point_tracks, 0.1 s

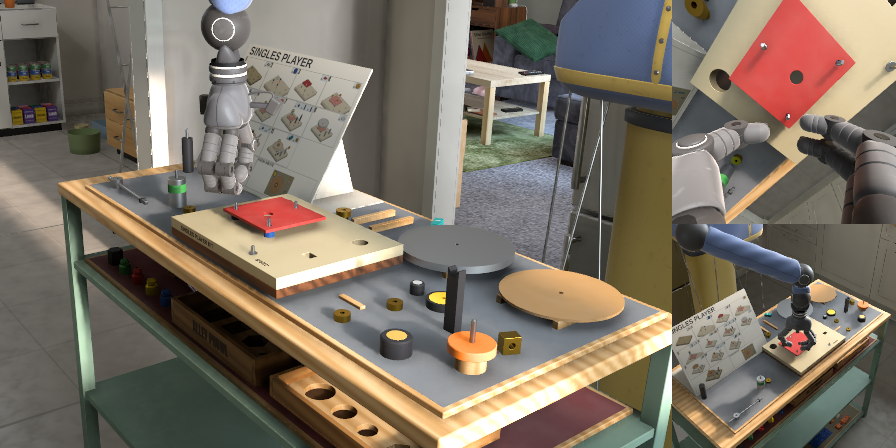R -171 -62 1356, 0 93 37, -25 36 -90, 33, tips 0 -28 159, 15 27 161, -15 27 161. Base. Camera 500, 3 -94 -33
0: (229.2, 115.5, 1.311)
1: (238.2, 180.7, 1.380)
2: (226.6, 190.8, 1.331)
3: (0.000, -0.028, 0.159)
4: (0.015, 0.027, 0.161)
5: (-0.015, 0.027, 0.161)
base: (0.000, 0.000, 0.000)

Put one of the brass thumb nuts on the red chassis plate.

0: (225.2, 114.9, 1.323)
1: (231.6, 179.3, 1.392)
2: (224.8, 189.6, 1.343)
3: (0.000, -0.029, 0.159)
4: (0.015, 0.027, 0.160)
5: (-0.015, 0.027, 0.160)
